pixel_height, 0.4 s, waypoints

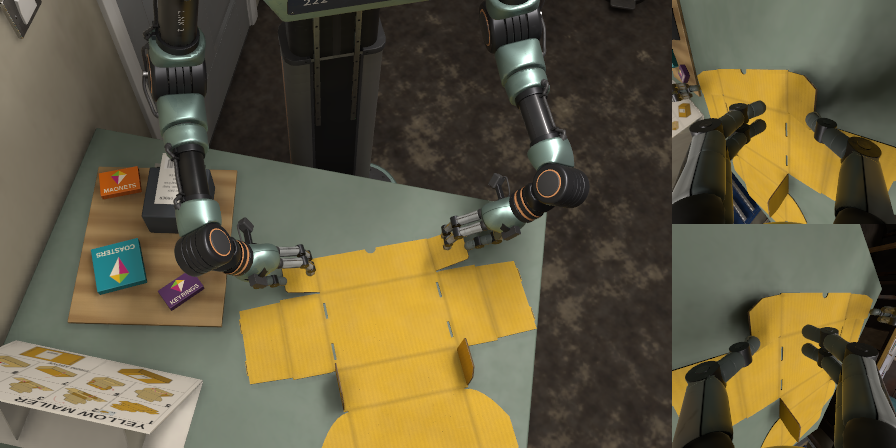R -63 1208 494, 57 80 17, 77 -60 23, 46, tips 0 -36 147, 12 28 147, -12 28 147. L 247 1206 558, -59 80 -7, 80 59 9, 44, tips 0 33 146, 12 -28 147, -12 -28 147. Base. Camera 1278, 1 90 44, 100 -1 0

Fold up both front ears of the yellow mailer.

R315262090501500497485t500516497i500500500m500500500 L439241092500499502488t500488498i500500501m500500501 B499501500
